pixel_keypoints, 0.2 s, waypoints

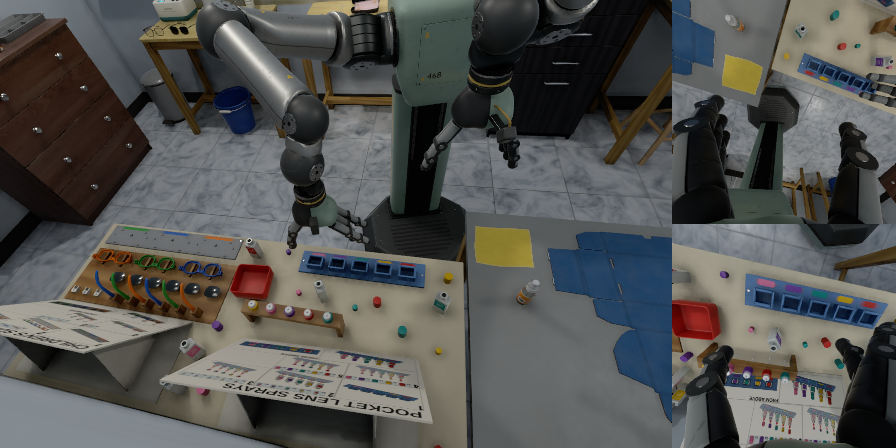R -31 36 756, 12 60 79, 99 -12 -5, 121, tips 0 -70 145, 23 100 132, 0 68 147, -23 100 132. L 245 -123 610, 12 59 79, -99 12 6, 126, tips 0 76 145, 23 -74 147, 0 -74 147, -23 -74 147. Base. Camera 1557, -12 -60 -79

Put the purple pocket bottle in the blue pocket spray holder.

R476477498459531497511521500t500510500i500503497m500490500r500503497 L645314500591408500670392500
